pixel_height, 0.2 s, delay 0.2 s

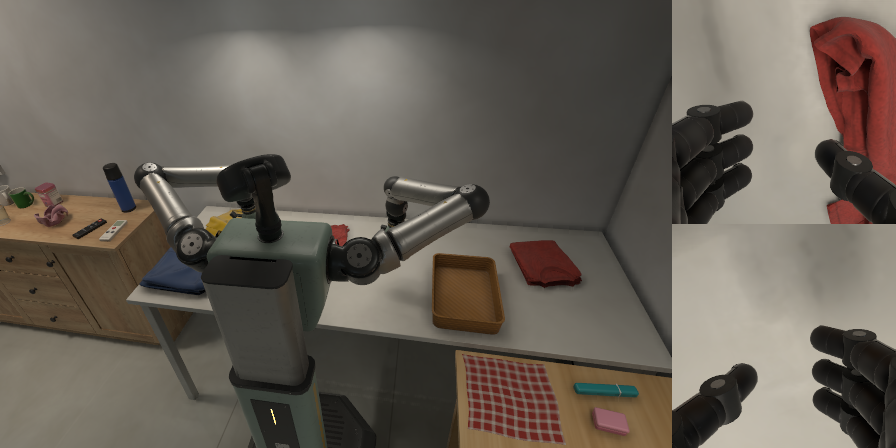R 161 977 1130, 0 100 -1, -48 -1 -88, 34, tips 0 -26 144, 23 25 146, 0 26 146, -23 26 147. L -378 953 1251, 5 100 2, 39 -4 92, 39, tips 0 29 145, 23 -28 147, 0 -28 147, -23 -28 147. Base. Camera 1108, -4 58 81, 100 7 0

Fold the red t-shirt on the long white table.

R396254135500523500501t500499500i500500500m500500500r500500500 L276233151503528497500t500500500i500500500m500500500r500500500 B500500500
